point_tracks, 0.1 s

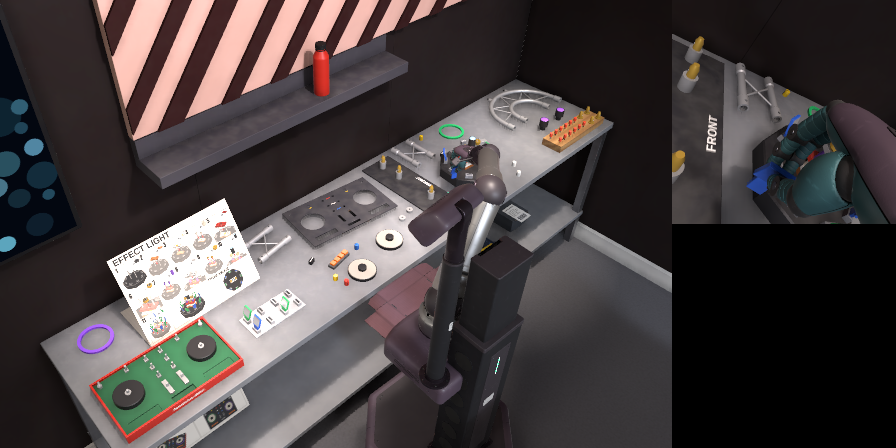R 449 -210 2397, -9 54 83, -31 -81 50, 1, tips 15 38 124, 24 54 125, 6 54 125, -10 42 56, -22 41 51. Base. Camera 1588, -1 -75 -67
0: (463.4, 146.2, 2.296)
1: (456.3, 169.1, 2.391)
2: (454.0, 164.7, 2.402)
3: (0.015, 0.038, 0.124)
4: (0.024, 0.054, 0.125)
5: (0.006, 0.054, 0.125)
6: (-0.010, 0.042, 0.056)
7: (-0.022, 0.041, 0.051)
base: (0.000, 0.000, 0.000)

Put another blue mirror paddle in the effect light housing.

0: (472.8, 142.3, 2.339)
1: (467.9, 164.2, 2.437)
2: (467.5, 160.0, 2.447)
3: (0.016, 0.050, 0.119)
4: (0.023, 0.047, 0.123)
5: (0.005, 0.049, 0.122)
7: (-0.021, 0.040, 0.051)
